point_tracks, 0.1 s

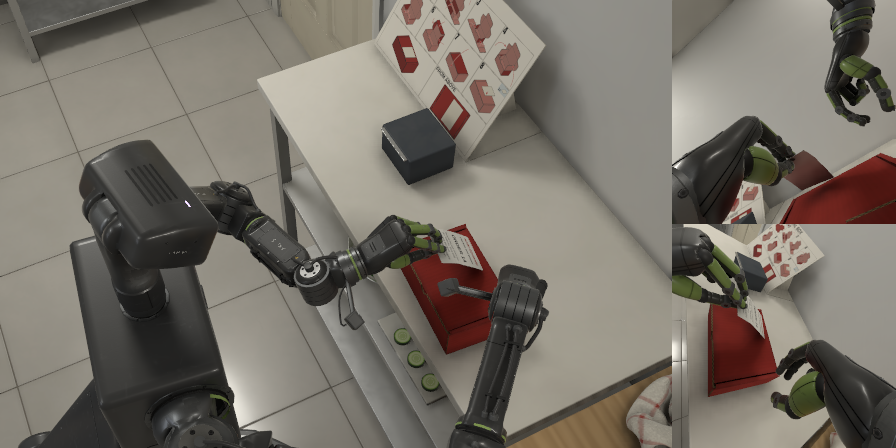R 281 144 1454, 3 57 82, 32 -78 53, 25, tips 15 27 124, 24 67 125, 6 67 125, -9 40 66, -21 39 60. L 177 39 1527, 86 -1 51, -37 68 64, 0, tips 15 -39 124, 24 -49 125, 6 -51 125, -10 -43 56, -22 -41 51. Base. Camera 2244, -2 -60 -80
0: (512.3, 271.4, 1.356)
1: (499.6, 320.3, 1.442)
2: (505.5, 297.7, 1.466)
3: (0.015, 0.027, 0.124)
4: (0.024, 0.067, 0.125)
5: (0.006, 0.067, 0.125)
6: (-0.009, 0.040, 0.066)
7: (-0.021, 0.039, 0.060)
10: (378.6, 246.9, 1.465)
11: (432.8, 248.8, 1.533)
12: (437.9, 241.4, 1.520)
13: (0.015, -0.039, 0.124)
14: (0.024, -0.049, 0.125)
15: (0.006, -0.051, 0.125)
16: (-0.010, -0.043, 0.056)
17: (-0.022, -0.041, 0.051)
base: (0.000, 0.000, 0.000)

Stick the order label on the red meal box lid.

0: (512.3, 271.7, 1.355)
1: (499.7, 320.7, 1.441)
2: (505.6, 298.0, 1.466)
3: (0.015, 0.026, 0.125)
5: (0.006, 0.067, 0.126)
6: (-0.010, 0.040, 0.066)
7: (-0.021, 0.040, 0.060)
10: (381.2, 264.3, 1.454)
11: (436.2, 264.7, 1.521)
12: (441.2, 257.2, 1.508)
13: (0.016, -0.050, 0.120)
14: (0.023, -0.044, 0.123)
15: (0.006, -0.045, 0.122)
16: (-0.010, -0.044, 0.055)
17: (-0.021, -0.041, 0.051)
